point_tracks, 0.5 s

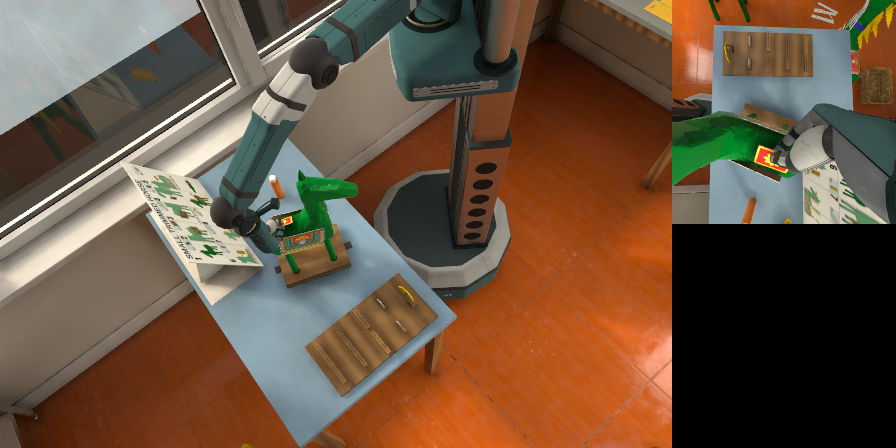R -144 8 1312, 27 -35 90, 16 94 31, 0, tips 17 40 124, 18 51 125, 6 45 62. Base. Camera 2108, -14 -46 -88
0: (260.3, 243.8, 1.204)
1: (278.4, 222.3, 1.308)
2: (279.8, 229.6, 1.315)
3: (0.017, 0.040, 0.124)
4: (0.018, 0.051, 0.125)
5: (0.006, 0.045, 0.062)
base: (0.000, 0.000, 0.000)

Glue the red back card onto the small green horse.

0: (260.7, 244.3, 1.205)
1: (278.5, 222.8, 1.310)
2: (279.9, 230.1, 1.316)
3: (0.019, 0.048, 0.121)
4: (0.018, 0.041, 0.122)
